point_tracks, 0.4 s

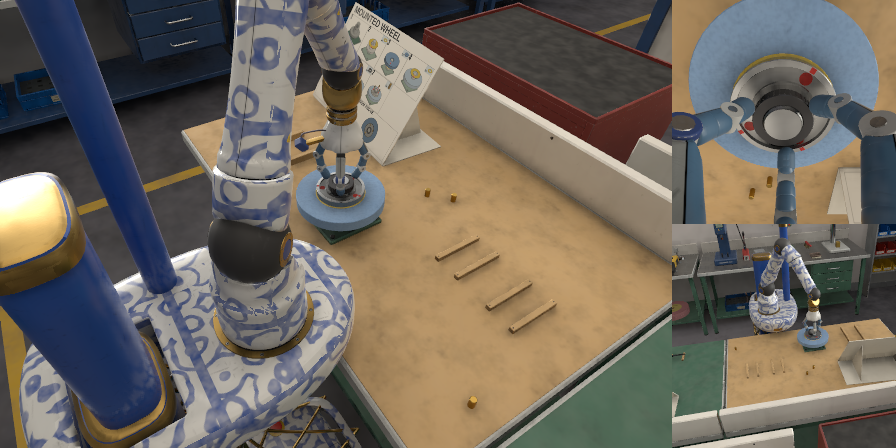R 12 -101 1025, 0 72 69, 5 -69 72, 56, tips 0 -38 147, 33 15 147, -29 20 147. Base. Camera 759, 0 -72 -70
0: (340.8, 129.8, 0.942)
1: (339.6, 188.0, 0.998)
2: (341.2, 166.3, 1.053)
3: (0.000, -0.038, 0.147)
4: (0.033, 0.015, 0.147)
5: (-0.029, 0.020, 0.147)
base: (0.000, 0.000, 0.000)

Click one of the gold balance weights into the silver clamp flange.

0: (363.5, 115.3, 0.934)
1: (362.2, 175.6, 0.989)
2: (361.4, 152.1, 1.048)
3: (0.000, -0.041, 0.147)
4: (0.035, 0.019, 0.147)
5: (-0.034, 0.021, 0.147)
